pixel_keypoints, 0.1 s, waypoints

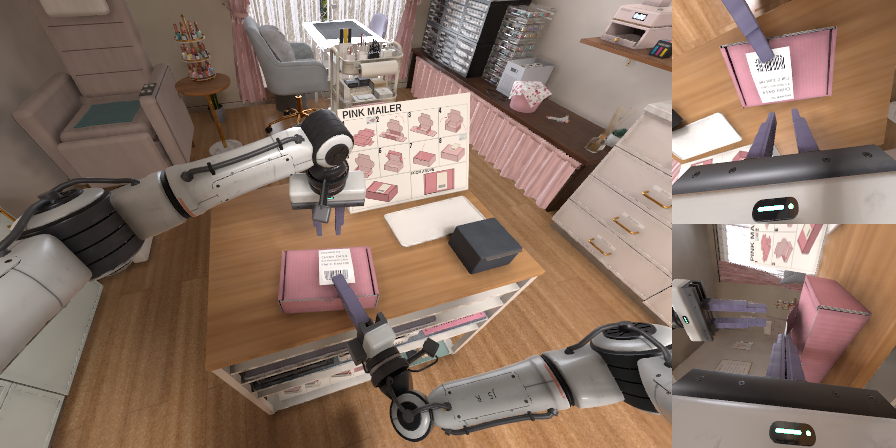R 7 124 573, -43 -65 62, 1 68 73, 0. L -17 10 597, -1 50 87, -100 6 -5, 29. Base. Head -3 48. Camera 1302, 0 -67 -74

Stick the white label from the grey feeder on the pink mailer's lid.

R530667515502590518502595510 L498496570488534559508533559 B500500500 E503500
